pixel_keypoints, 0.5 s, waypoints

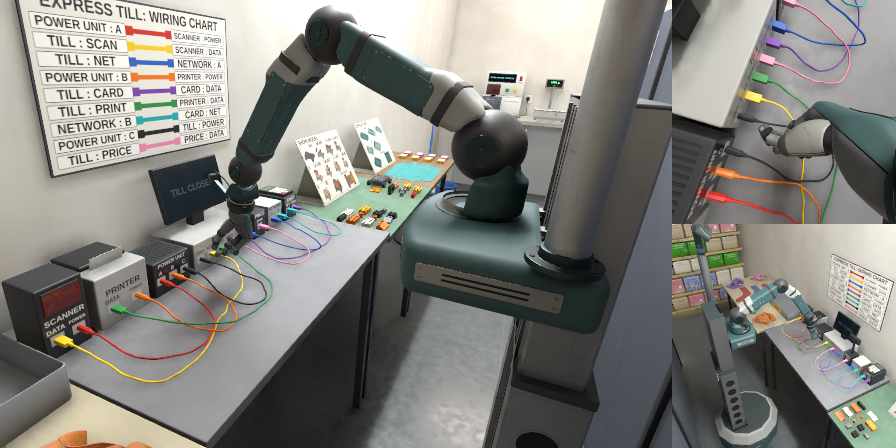R -293 78 1035, -61 79 -5, 44 40 80, 0, tips 53 53 113, 20 45 119, 5 36 70. Base. Camera 1343, 5 -93 -36

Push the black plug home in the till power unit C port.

R385489497355548488359551490t501500500i498500500m500500499 B500500500
